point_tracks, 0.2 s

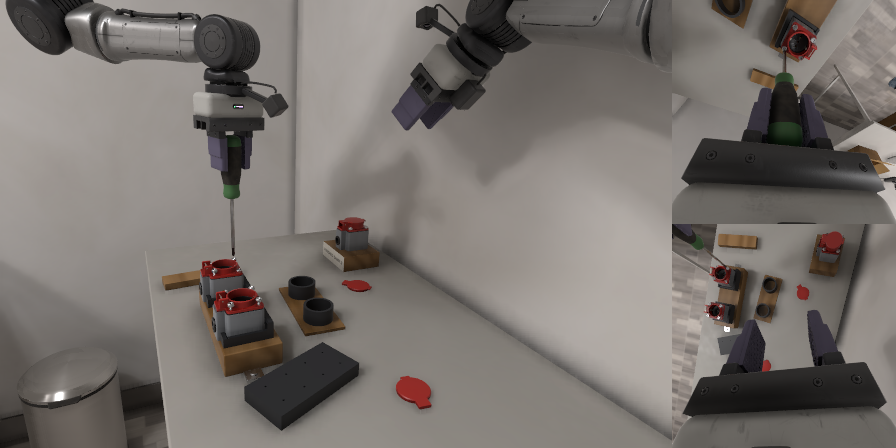R 120 -163 623, -51 55 66, 70 -19 69, 50. L -169 -101 670, -6 95 31, -73 17 -66, 29. Base. Camera 372, 4 -95 -30
0: (474.2, 47.3, 0.543)
1: (401.8, 114.2, 0.598)
2: (428.2, 113.7, 0.647)
10: (227.9, 81.3, 0.633)
11: (215.5, 161.2, 0.654)
12: (242.8, 159.0, 0.686)
base: (0.000, 0.000, 0.000)

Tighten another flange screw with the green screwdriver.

0: (474.1, 47.4, 0.543)
1: (401.8, 114.3, 0.598)
2: (428.2, 113.8, 0.647)
10: (228.4, 81.7, 0.634)
11: (226.2, 161.3, 0.661)
12: (232.6, 159.6, 0.679)
